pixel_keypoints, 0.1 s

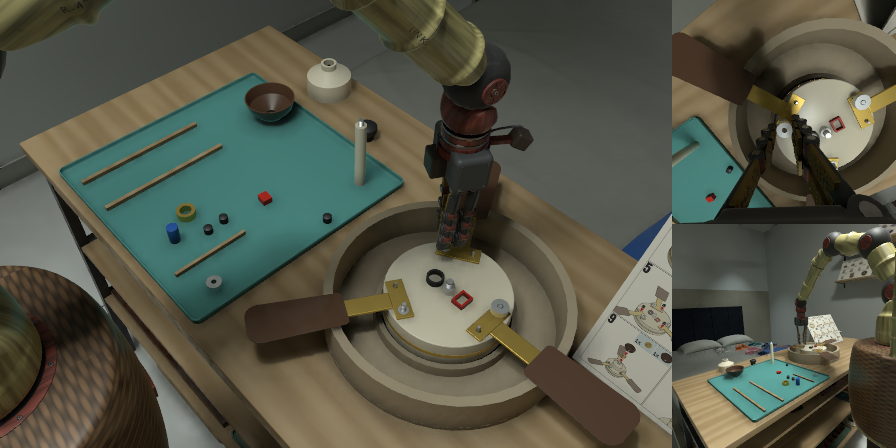R 169 7 1006, 1 67 74, 22 72 -65, 23. Base. Camera 868, -1 -67 -74

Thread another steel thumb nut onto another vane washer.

R620421502609501494612515509 B500500500
